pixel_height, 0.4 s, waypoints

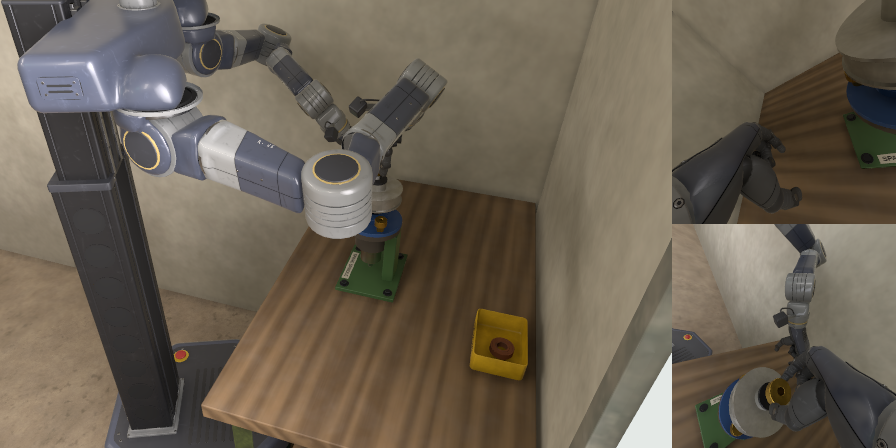R 99 529 955, 0 100 0, -32 0 95, 20, tips 15 23 125, 16 70 125, 7 45 63, -10 43 55, -22 42 51. L 77 674 1143, 0 100 3, -99 1 -12, 37, tips 15 -11 124, 15 -82 126, 6 -44 74, -10 -40 66, -21 -39 59. Base. Camera 821, 1 58 81, 100 -2 0

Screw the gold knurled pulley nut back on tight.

R378164290500500500485t501514497i502486497m500500500r500500500l500500500 L360177147500500500499t500500500i500499500m500500500r500500500l500500500 B500500500
